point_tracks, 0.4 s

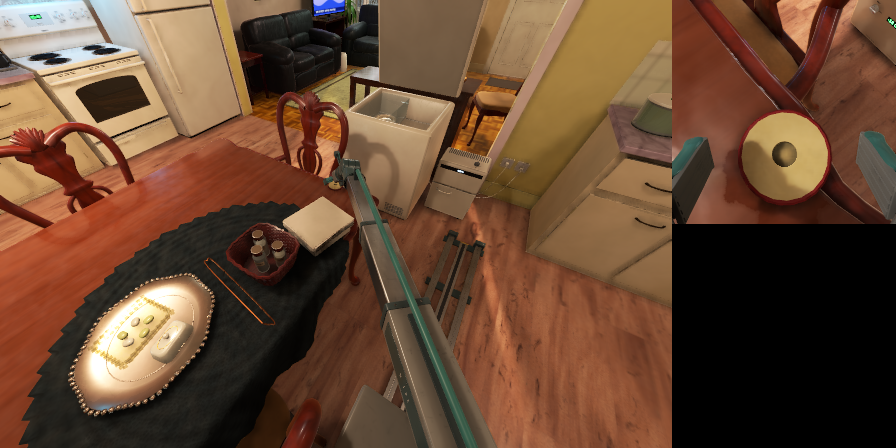R -3 -213 1191, -25 4 97, 93 -27 25, 96. Base. Camera 907, 0 -68 -73
0: (341.0, 173.4, 1.075)
1: (323.2, 182.1, 1.177)
2: (345.3, 176.7, 1.206)
base: (0.000, 0.000, 0.000)

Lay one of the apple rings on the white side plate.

0: (340.8, 176.8, 1.089)
1: (323.1, 185.1, 1.190)
2: (345.0, 179.7, 1.219)
